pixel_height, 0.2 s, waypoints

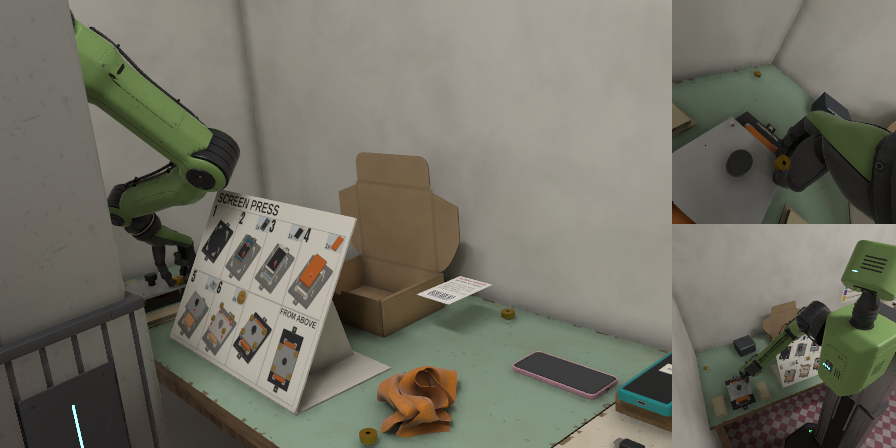R -403 479 1455, 0 100 0, 68 -1 74, 19, tips 14 30 124, 24 64 125, 6 64 125, -10 42 58. Base. Camera 528, -3 26 97, 99 10 0

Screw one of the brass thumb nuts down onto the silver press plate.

R177277050498441501497t501501500i499499500m500499500r500498507 B500500500
